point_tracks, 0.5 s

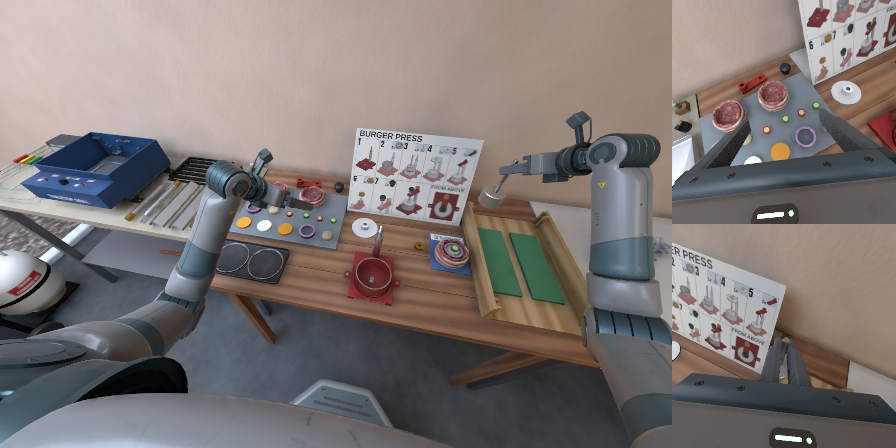R 510 -160 691, -8 -11 99, 99 -9 7, 11. L -141 -81 743, 35 5 94, 86 39 -34, 128. Base. Camera 665, 0 -65 -76
0: (546.4, 163.4, 0.572)
1: (501.7, 169.5, 0.690)
2: (511.6, 168.8, 0.692)
10: (267.8, 191.1, 0.631)
11: (310.0, 206.3, 0.718)
12: (273.3, 189.7, 0.769)
base: (0.000, 0.000, 0.000)

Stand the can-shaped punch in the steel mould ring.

0: (555.1, 195.6, 0.492)
1: (498.1, 198.4, 0.605)
2: (503.9, 196.5, 0.610)
10: (267.8, 191.1, 0.631)
11: (310.0, 206.3, 0.719)
12: (273.3, 189.7, 0.768)
